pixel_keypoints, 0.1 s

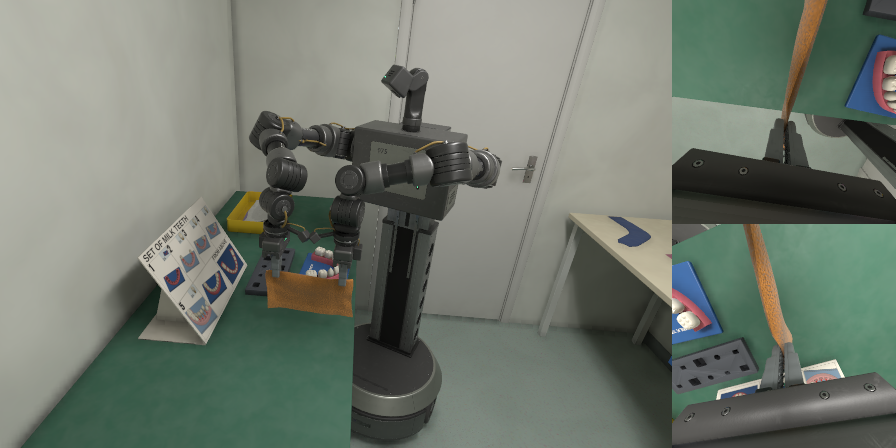R -167 134 1116, -6 90 42, -15 41 -90, 4. L 18 155 1096, -6 90 43, 15 -41 90, 4. Base. Camera 1588, 6 -90 -43

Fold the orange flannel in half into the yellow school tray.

R450499512450553509449558516 L518511510514566507514571514 B500500500
